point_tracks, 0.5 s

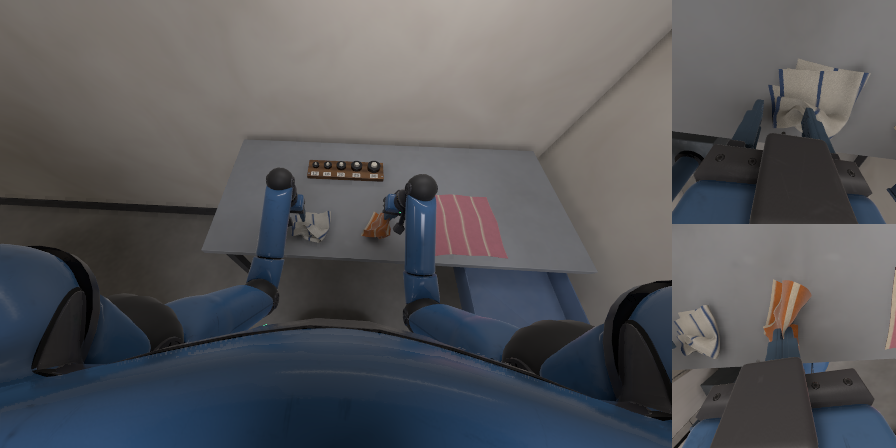R 183 -30 784, -15 27 95, 98 16 11, 3. L -155 -27 837, 1 43 90, 100 5 -4, 56. Base. Camera 1586, 0 -50 -87
0: (402.4, 202.3, 0.669)
1: (384.1, 213.9, 0.782)
2: (390.5, 215.0, 0.785)
10: (287.0, 199.1, 0.728)
11: (303.7, 216.3, 0.835)
12: (283.6, 215.4, 0.838)
base: (0.000, 0.000, 0.000)

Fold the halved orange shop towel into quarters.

0: (424.9, 210.2, 0.724)
1: (400.9, 222.9, 0.826)
2: (405.6, 224.2, 0.831)
10: (287.0, 199.1, 0.729)
11: (303.7, 216.3, 0.836)
12: (283.6, 215.4, 0.839)
